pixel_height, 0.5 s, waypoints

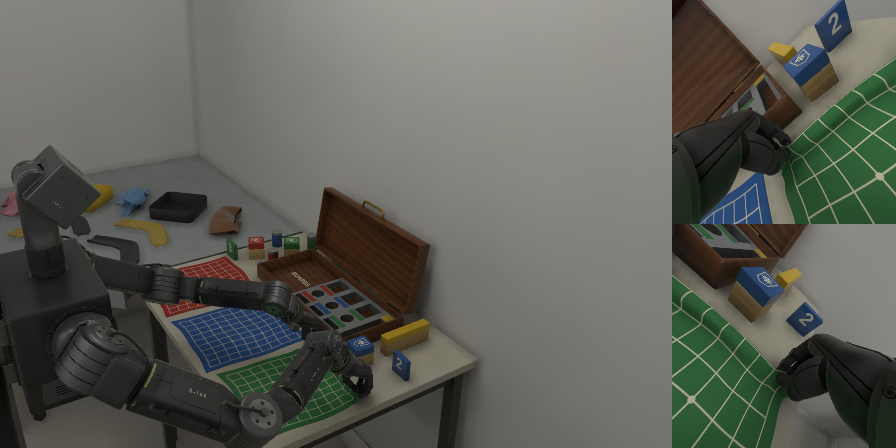R 63 1027 1239, 0 100 0, 84 0 54, 0, tips 14 43 100, 17 51 105, 2 47 104, -10 43 102, -23 46 92. L -48 1027 1416, 0 100 0, -84 0 -54, 0, tips 13 -44 100, 20 -50 105, 3 -45 104, -10 -42 102, -23 -43 92. Base. Camera 1048, 1 42 91, 100 -2 0

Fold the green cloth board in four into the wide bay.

R347382051502500497500t505527481i499476488m501489495r500500500l500499500 L305338051502500497500t505474481i496524489m501510495r500500500l500500500 B500500500
